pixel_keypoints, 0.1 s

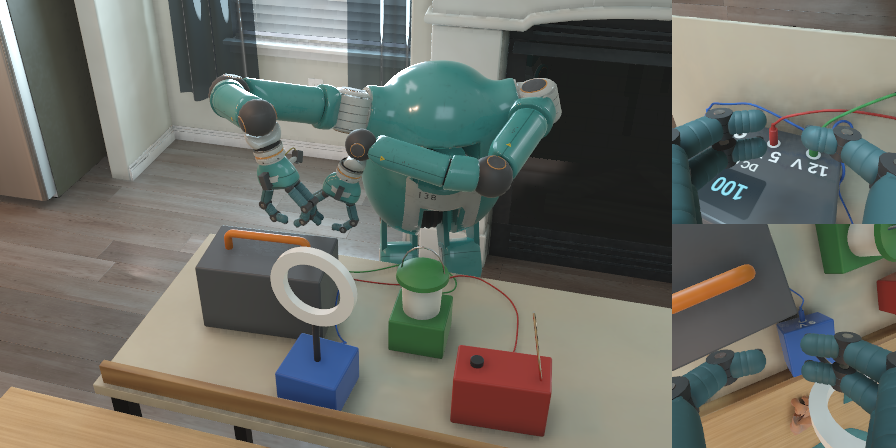R -86 -2 1622, 27 86 44, 81 4 -58, 25, tips 0 -22 130, 12 20 131, -12 20 131. L -24 5 1915, -34 78 52, 91 42 -3, 25, tips 0 21 130, 12 -20 130, -12 -20 131. Base. Camera 2019, -3 -83 -56

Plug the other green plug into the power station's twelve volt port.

R439413499450492496465492498t500500500i500501501m500499501 L506437502497502502481491502t500500500i500500500m500500500 B500500500
